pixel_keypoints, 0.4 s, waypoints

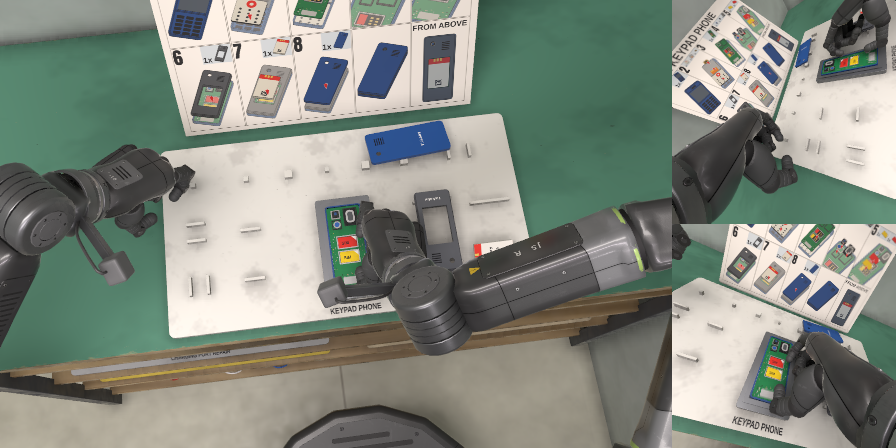R 31 40 893, -28 27 92, 0 -96 28, 23, tips 17 20 108, 16 73 108, 6 43 74, -10 40 66, -22 39 59. L -221 -19 854, 0 31 95, -67 70 -22, 13, tips 18 -27 107, 17 -67 108, 7 -43 74, -10 -40 66, -21 -39 59. Base. Camera 892, -1 -30 -95

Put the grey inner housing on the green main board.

R571496463534563468554487477t500480516i498521517m500500500r500500500l500500500 L301424500318492499339461501t500500500i500500500m500500500r500500500l500499500 B500500500
